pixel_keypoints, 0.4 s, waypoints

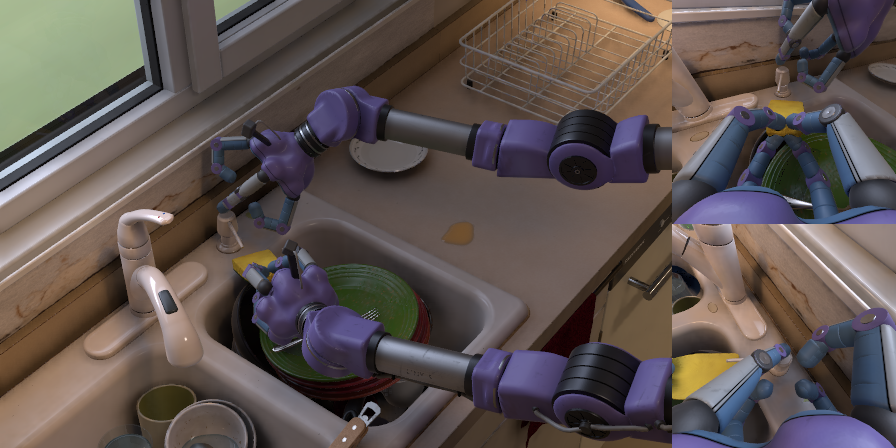R -191 -33 1950, -77 57 30, 19 -25 95, 15, tips 0 0 179, 34 0 132, 0 34 132, -34 0 132. L -112 90 1861, -42 -31 85, 51 -86 -5, 11, tips 0 17 173, 13 3 172, -1 -13 172, -13 -1 172. Camera 1362, -3 -75 -66

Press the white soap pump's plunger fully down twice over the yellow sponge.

R443417504388479503395472505t500500500i500500500m500500500r500500500 L460618500435571500429587500t500481488i472497479m501528479r528501479
